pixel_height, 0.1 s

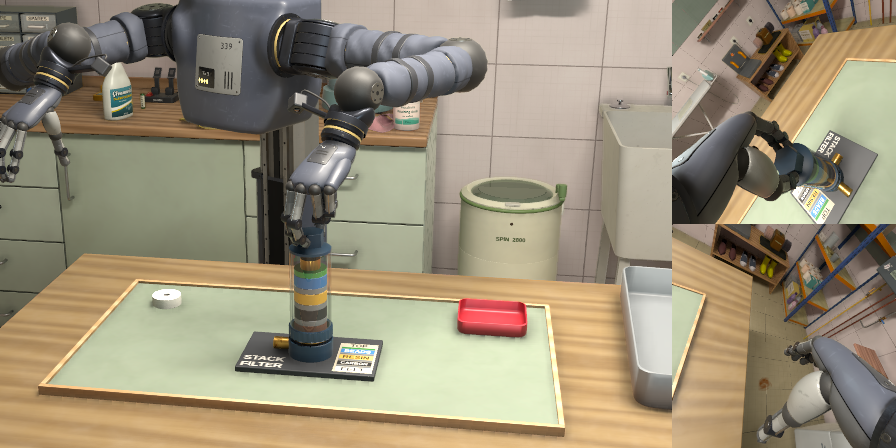R -509 452 1604, 0 100 0, -58 0 -81, 96, tips 15 -12 123, 21 106 124, 4 106 125, -13 107 122, -28 104 102. L -37 480 1349, 0 100 0, 58 0 82, 31, tips 14 -24 124, 24 -69 125, 6 -70 125, -10 -41 58, -21 -40 53. Base. Camera 693, 0 33 95, 100 0 0

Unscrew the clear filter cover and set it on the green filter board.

R036166241 L309232213500457500486t502480494i499511497m500510497r500499498l500499499 B500500500
